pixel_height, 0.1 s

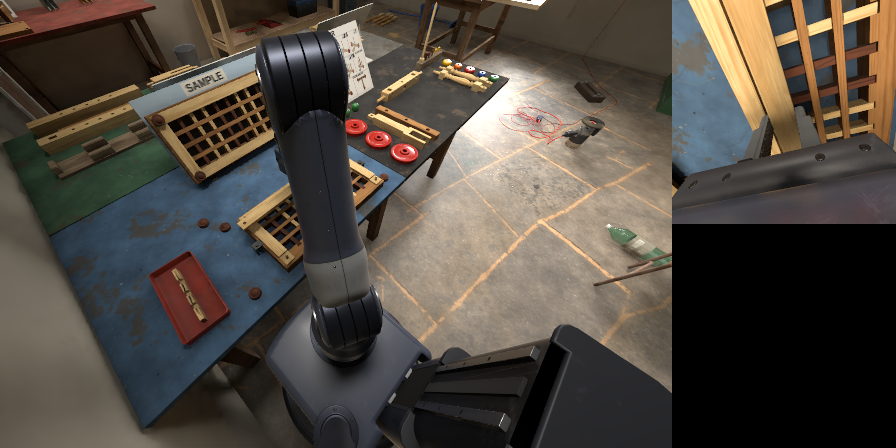R -124 573 551, 0 100 0, 74 0 -67, 32. Base. Head -46 56. Camera 664, 0 83 56, 100 0 0

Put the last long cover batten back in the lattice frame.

R309189091500500500486 B500500500
